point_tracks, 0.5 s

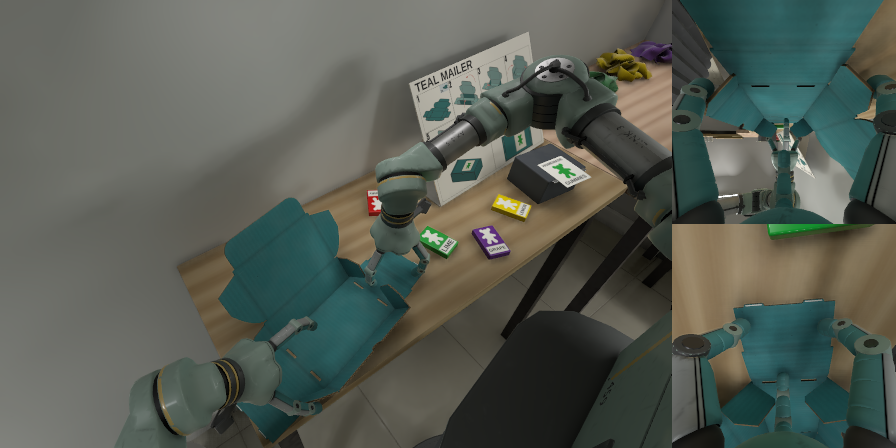R 117 89 804, 4 68 73, 24 71 -67, 88, tips 0 -51 147, 44 25 146, -48 26 147. L -69 221 638, 49 8 87, -87 3 49, 142, tips 0 95 138, 76 -44 143, -51 -29 147. Base. Camera 675, -4 -67 -74
0: (394.5, 227.0, 0.716)
1: (381.9, 246.0, 0.840)
2: (399.2, 285.8, 0.769)
3: (0.000, -0.051, 0.147)
4: (0.044, 0.025, 0.146)
5: (-0.048, 0.026, 0.147)
10: (243.7, 373.4, 0.534)
11: (256.7, 348.0, 0.678)
12: (335.9, 361.8, 0.598)
13: (0.000, 0.095, 0.138)
14: (0.076, -0.044, 0.143)
15: (-0.051, -0.029, 0.147)
base: (0.000, 0.000, 0.000)

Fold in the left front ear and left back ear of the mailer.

0: (396.3, 230.9, 0.724)
1: (383.2, 247.9, 0.850)
2: (401.1, 289.2, 0.777)
4: (0.054, 0.028, 0.147)
5: (-0.042, 0.025, 0.148)
10: (245.0, 371.6, 0.536)
11: (284.3, 352.3, 0.651)
12: (304.7, 355.7, 0.630)
13: (0.000, 0.031, 0.144)
14: (0.015, -0.008, 0.140)
15: (0.005, 0.003, 0.130)
base: (0.000, 0.000, -0.001)
